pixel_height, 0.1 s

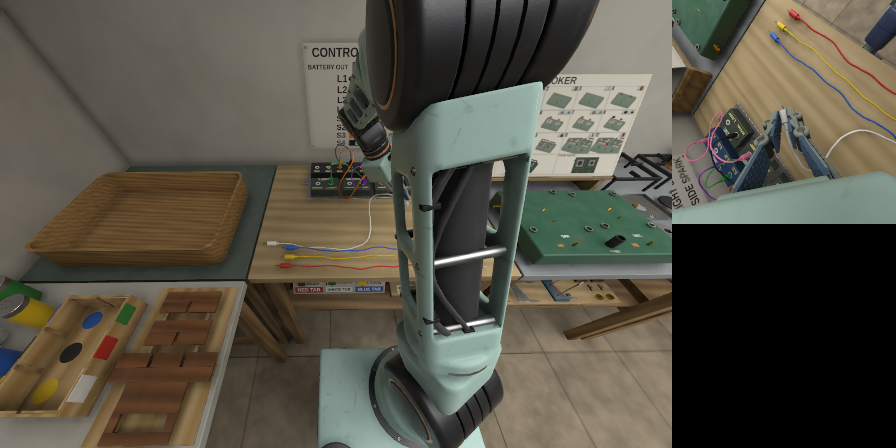R 193 446 480, 52 85 3, -45 30 -84, 12. Base. Camera 564, 0 76 65, 100 0 0

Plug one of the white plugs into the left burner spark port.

R389189132511510511488
